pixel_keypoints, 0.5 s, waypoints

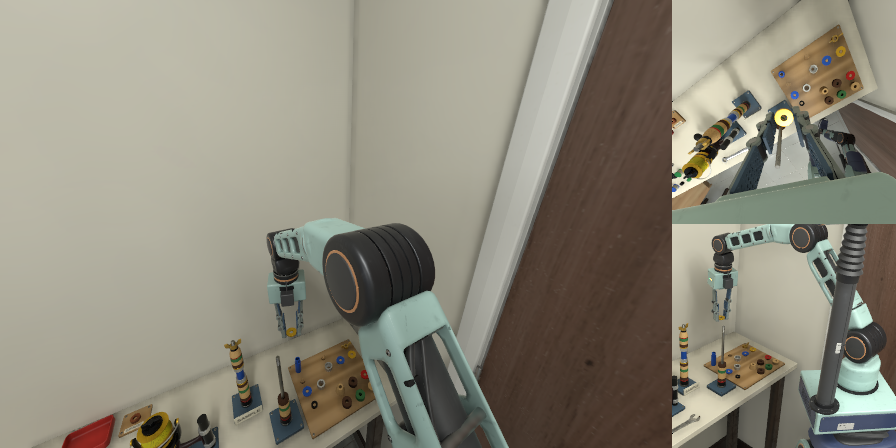R -131 305 655, -1 92 39, 98 -7 18, 29. Base. Camera 799, 0 -93 -38

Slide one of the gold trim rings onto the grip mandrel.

R436629352433684366449682359 B500500500
